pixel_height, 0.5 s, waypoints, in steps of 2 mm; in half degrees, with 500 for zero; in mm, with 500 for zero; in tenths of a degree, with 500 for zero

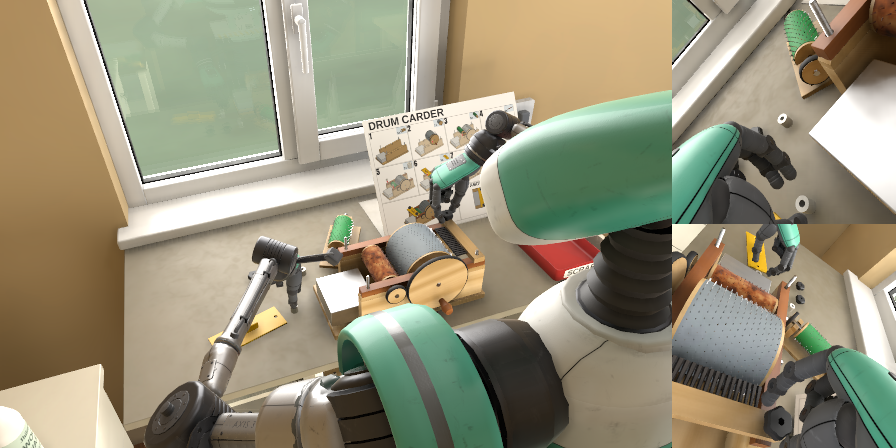R 211 670 933, 1 100 0, -100 1 -6, 6, tips -3 32 124, 32 62 126, 7 44 71, -9 40 63, -22 39 57. L -128 759 785, -2 100 -1, 5 -1 -100, 30, tips 15 -25 124, 23 -69 125, 6 -69 125, -10 -40 66, -21 -39 60. Base. Camera 1655, -3 59 80, 100 5 0

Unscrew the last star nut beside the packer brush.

R446212493500500500507t517497499i483502499m500500500r500500499l500500500 L293294448500500500499t500500500i500500500m500500500r500500500l500500500
